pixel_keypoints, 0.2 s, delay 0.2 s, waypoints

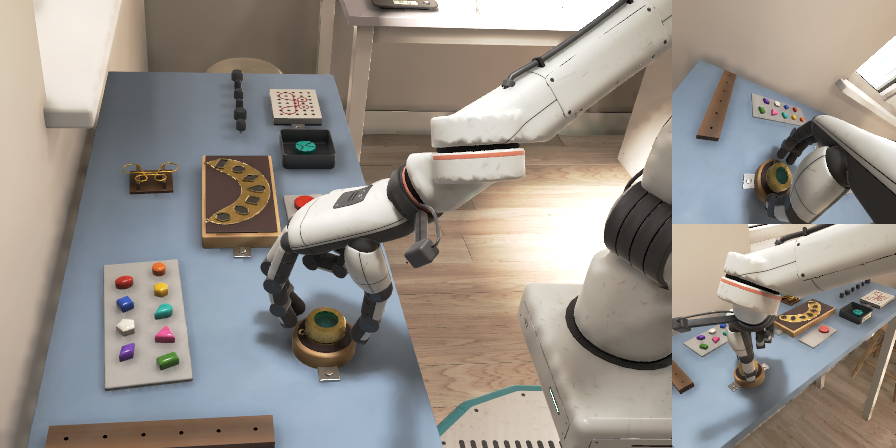R -12 109 952, -6 80 59, -93 -27 27, 63, tips 21 24 176, 34 108 178, 9 109 178, -14 57 94, -30 55 85. Base. Camera 684, 8 -81 -57

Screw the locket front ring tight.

R498513500526636516456638482t500500500i500500500m500500500r500500500l500500500 B499500500
